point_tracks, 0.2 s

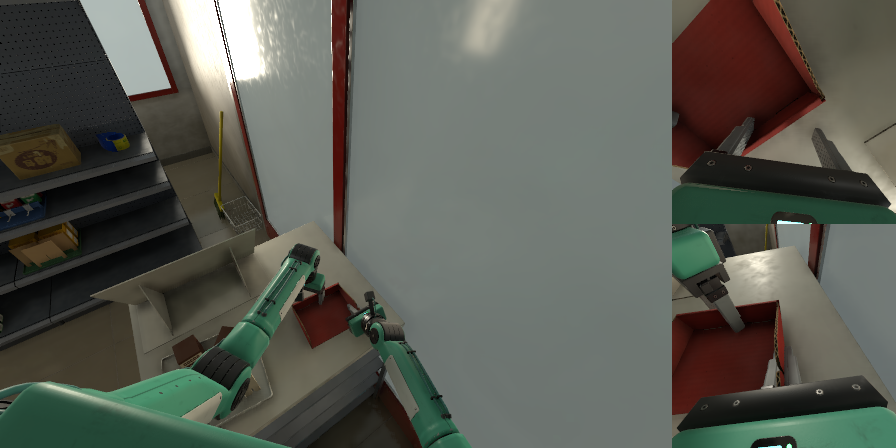R 53 274 933, -39 -10 92, 86 -39 32, 3. L -96 247 963, -2 72 70, -95 -23 20, 85. Base. Head 12 44. Camera 865, 0 -72 -70
0: (369.2, 321.2, 0.823)
1: (348.2, 307.7, 0.929)
2: (354.0, 304.4, 0.937)
10: (305.0, 274.7, 0.880)
11: (292.6, 291.2, 0.974)
12: (321.4, 299.8, 0.952)
base: (0.000, 0.000, 0.000)
head: (0.210, 0.769)

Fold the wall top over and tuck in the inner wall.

0: (370.2, 322.6, 0.824)
1: (349.5, 309.1, 0.931)
2: (354.6, 306.2, 0.937)
10: (301.1, 276.4, 0.875)
11: (286.2, 295.0, 0.962)
12: (319.2, 299.1, 0.956)
